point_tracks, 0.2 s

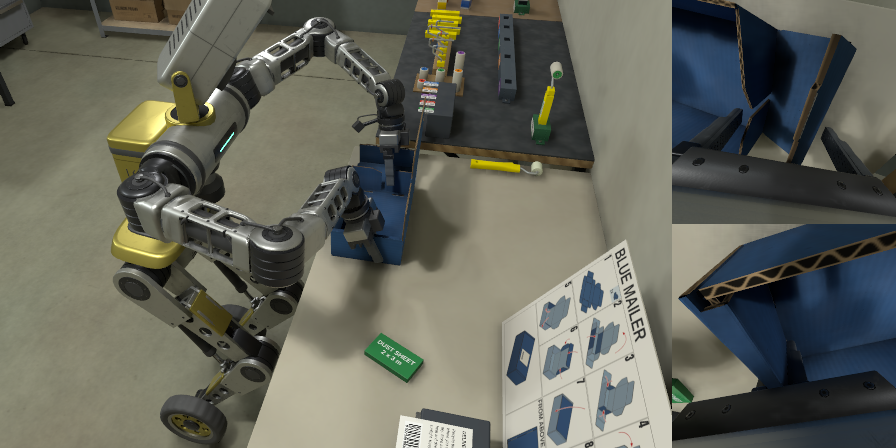R 95 69 1208, 40 74 54, 23 -65 72, 10. L 152 -137 1408, 10 89 45, 23 -46 86, 110. Base. Camera 1658, -1 -75 -66
0: (356.9, 213.7, 1.143)
1: (375.9, 258.0, 1.197)
2: (378.2, 248.9, 1.219)
10: (390.3, 126.8, 1.354)
11: (395.9, 162.0, 1.464)
12: (389.3, 180.7, 1.352)
base: (0.000, 0.000, 0.000)

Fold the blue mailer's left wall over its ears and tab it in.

0: (356.3, 214.9, 1.146)
1: (375.8, 258.8, 1.200)
2: (377.9, 250.1, 1.221)
10: (390.0, 130.6, 1.360)
11: (395.2, 167.2, 1.467)
12: (388.7, 183.9, 1.352)
